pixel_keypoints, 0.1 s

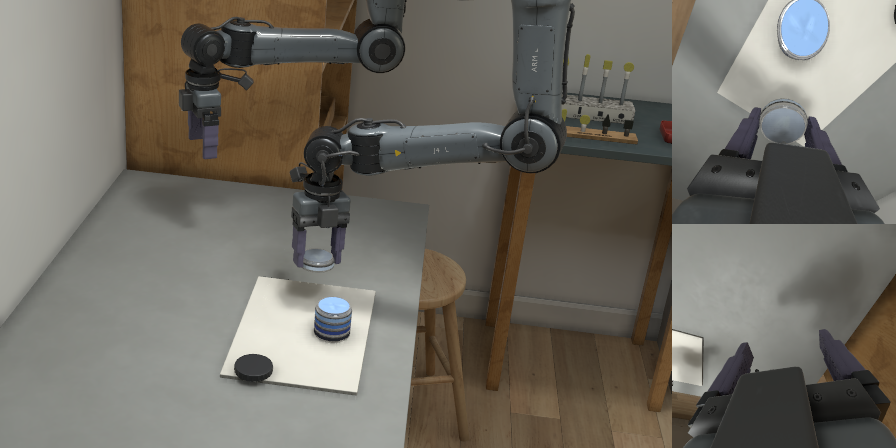R -273 -166 2085, -6 89 45, -38 -44 81, 94. L -34 60 1864, -8 91 40, -93 7 -35, 62. Base. Camera 1009, 7 -89 -46

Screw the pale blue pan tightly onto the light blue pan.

R367295500375394500359363500 L496468473477568470506552481 B500500500
